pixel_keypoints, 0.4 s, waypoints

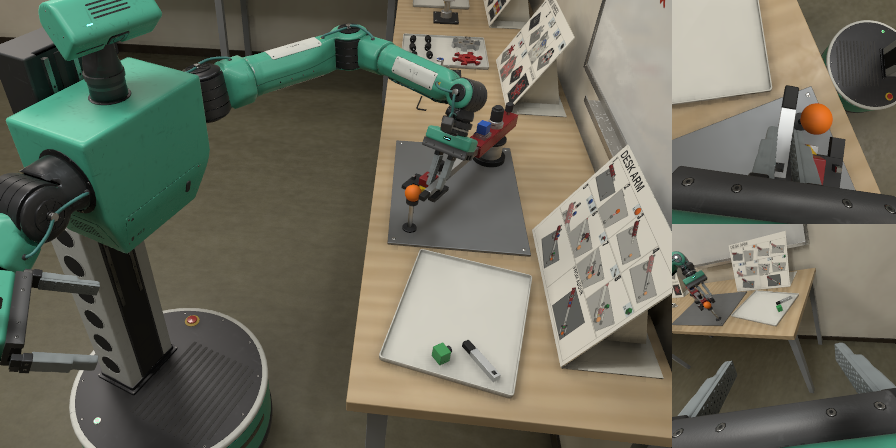R -325 130 771, 85 17 50, 25 70 -67, 110. L 233 -97 1375, -28 91 30, -78 -40 48, 15. Base. Camera 938, 1 -78 -63

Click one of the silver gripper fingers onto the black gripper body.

R150633500 L613374506593444504601450509 B500500500
